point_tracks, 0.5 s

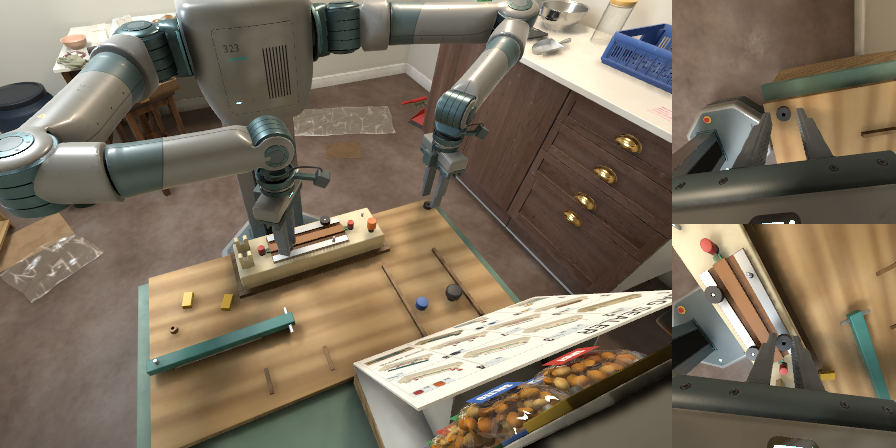R -107 44 740, 0 68 73, -26 71 -66, 24. L 260 -73 926, 0 68 73, 33 69 -64, 40. Base. Camera 688, 0 -68 -73
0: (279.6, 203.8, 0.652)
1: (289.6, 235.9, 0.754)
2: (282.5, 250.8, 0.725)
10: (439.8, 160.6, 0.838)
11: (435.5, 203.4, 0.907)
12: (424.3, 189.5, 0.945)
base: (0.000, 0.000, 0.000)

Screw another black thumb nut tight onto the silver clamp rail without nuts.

0: (280.1, 207.1, 0.657)
1: (288.1, 242.5, 0.752)
2: (284.9, 249.3, 0.739)
10: (439.9, 160.6, 0.838)
11: (435.6, 203.4, 0.907)
12: (424.3, 189.5, 0.945)
